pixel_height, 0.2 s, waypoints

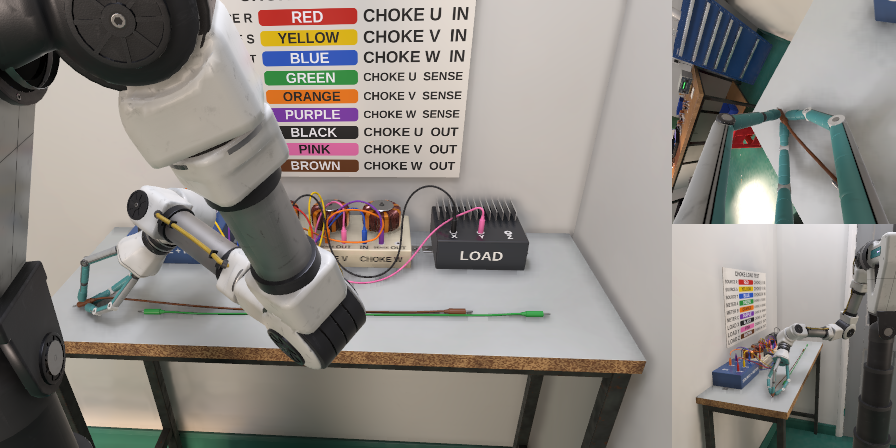R -487 597 774, -76 65 3, 65 76 -3, 8, tips 0 -12 200, 8 5 199, -8 5 199. Base. Camera 616, -2 50 87, 100 3 0

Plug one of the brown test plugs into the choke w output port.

R088296029500500500492t500508497i493495497m507495497 B500500500
